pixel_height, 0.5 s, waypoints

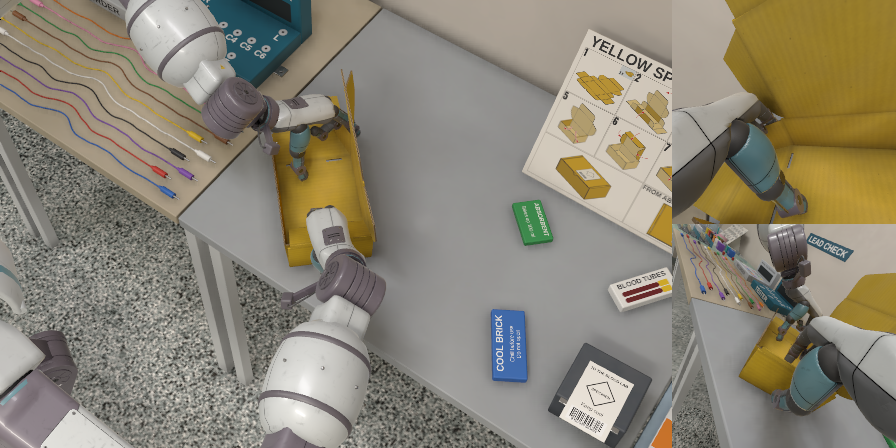R -22 1432 871, -2 95 32, -15 -32 93, 30, tips 22 29 153, 21 103 155, 9 56 83. L -15 1448 1101, 30 95 -4, -75 21 -63, 78, tips 22 10 151, 23 -121 155, 9 -55 93. Base. Camera 1483, 0 84 54, 100 0 0

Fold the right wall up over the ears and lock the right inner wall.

R325254022488501501491t500504500i500493500m500498505 L330154018503501499485t497498501i500510502m500499502 B500500500
